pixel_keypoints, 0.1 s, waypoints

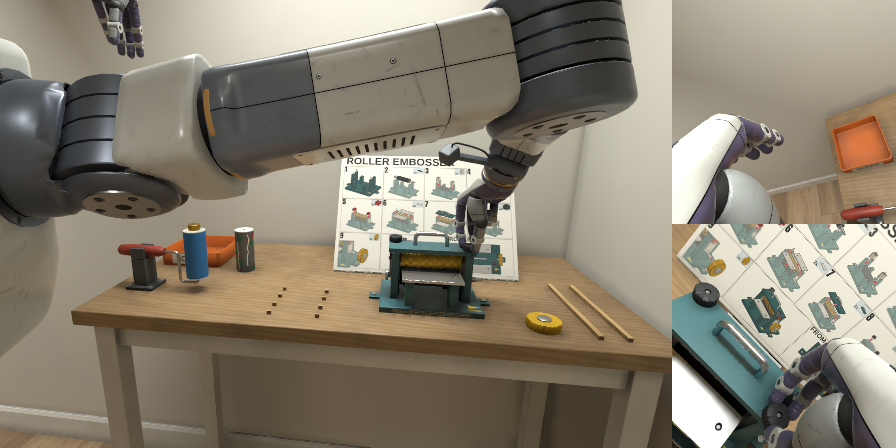R 249 36 731, -1 97 24, -8 -24 97, 14, tips 13 29 123, 23 60 125, 1 56 124, -10 40 61, -21 40 55. L -375 -320 704, -1 97 24, 16 24 -96, 96, tips 15 12 123, 21 -106 124, 4 -106 125, -13 -107 122, -28 -104 102. Base. Camera 335, 1 -97 -24

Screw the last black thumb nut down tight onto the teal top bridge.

R638433502633531510632527492t506535484i498480492m504486493r500501497l500500498 L283130500 B500500500
